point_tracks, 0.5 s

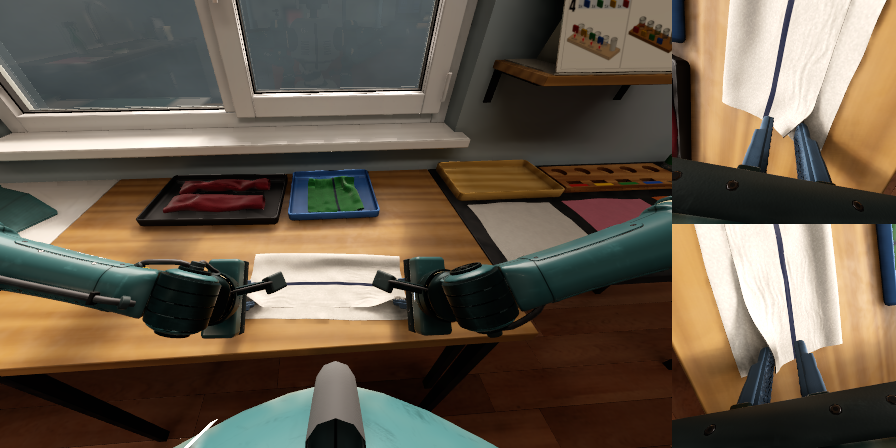R 122 132 480, -18 24 95, -1 -97 24, 24. L -168 136 478, -1 25 97, 2 97 -25, 24. Base. Head 0 41. Camera 446, 0 -75 -66
0: (433.5, 293.6, 0.366)
1: (399.6, 303.9, 0.475)
2: (397.9, 280.3, 0.486)
10: (219.0, 296.4, 0.362)
11: (246.1, 306.1, 0.473)
12: (247.7, 282.3, 0.483)
base: (0.000, 0.000, 0.000)
head: (-0.001, 0.722)

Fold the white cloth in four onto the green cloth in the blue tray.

0: (436.8, 286.3, 0.348)
1: (403.1, 306.0, 0.452)
2: (400.5, 281.3, 0.467)
10: (213.5, 289.4, 0.344)
11: (241.8, 308.4, 0.450)
12: (244.4, 283.4, 0.465)
